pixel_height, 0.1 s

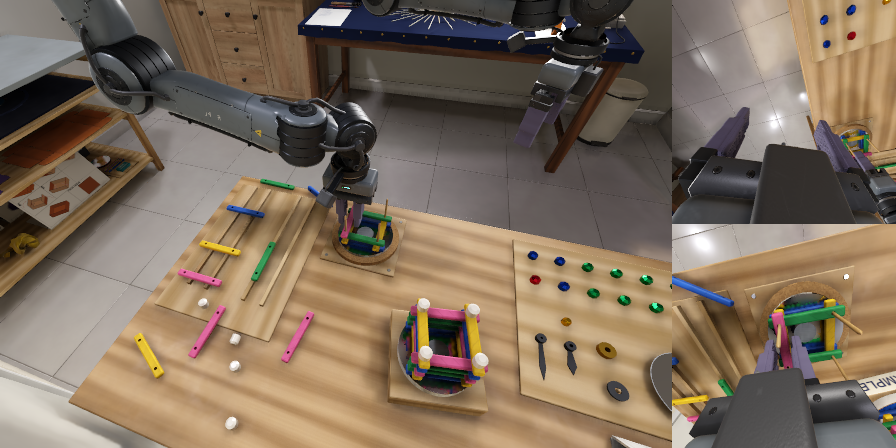R 13 492 438, 0 100 0, 95 0 -32, 23. L 364 336 515, 0 100 0, -71 0 -70, 94. Base. Camera 556, -3 76 65, 100 3 0

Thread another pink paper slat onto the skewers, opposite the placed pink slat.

R349213074 B500500500
